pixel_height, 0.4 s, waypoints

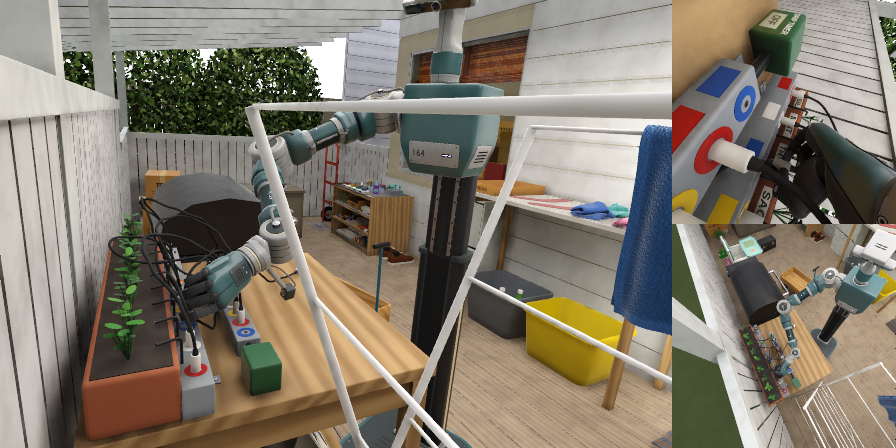R -253 342 660, -88 45 -10, 11 0 -99, 2, tips 18 34 106, 18 58 108, 7 45 62, -10 43 56, -22 42 51. Base. Camera 421, 2 25 97, 100 -6 0

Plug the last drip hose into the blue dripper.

R178313075498500503498t501508497i502491496m500500500r500500500l501499501 B500500500
